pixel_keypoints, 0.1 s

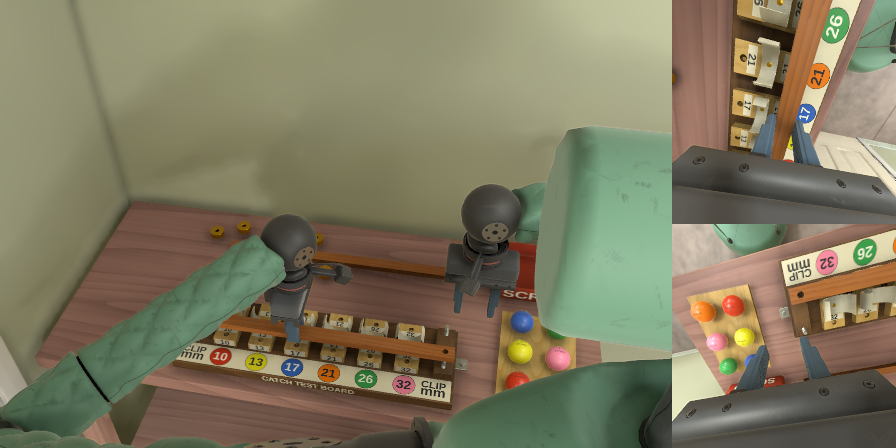R 233 140 1159, 1 74 67, -98 -12 15, 44. L -71 183 1200, 1 74 68, -19 66 -72, 23. Base. Camera 1022, -1 -74 -67

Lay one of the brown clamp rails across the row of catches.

R645546500 L455587503457668505461645499
